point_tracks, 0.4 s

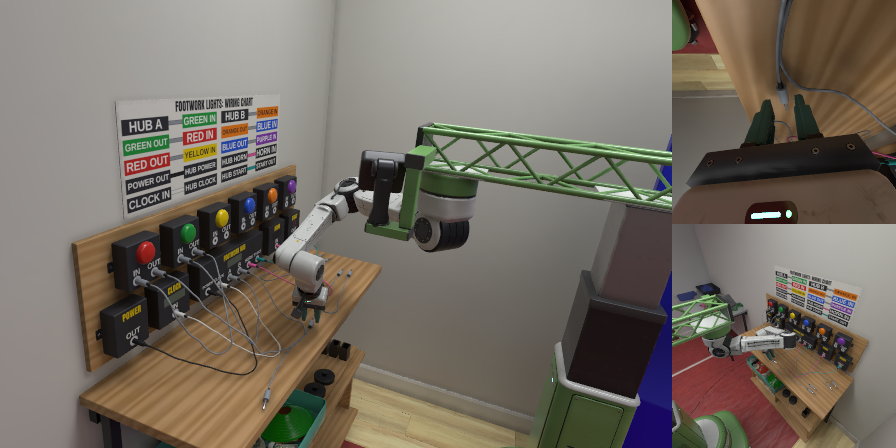R -75 278 1347, -1 72 70, -98 -13 12, 30. Base. Camera 753, 9 -94 -33
0: (308.9, 290.7, 1.263)
1: (318.3, 316.3, 1.343)
2: (302.1, 313.7, 1.350)
base: (0.000, 0.000, 0.000)

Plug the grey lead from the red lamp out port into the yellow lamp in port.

0: (308.5, 297.7, 1.270)
1: (313.2, 322.1, 1.352)
2: (306.1, 321.0, 1.355)
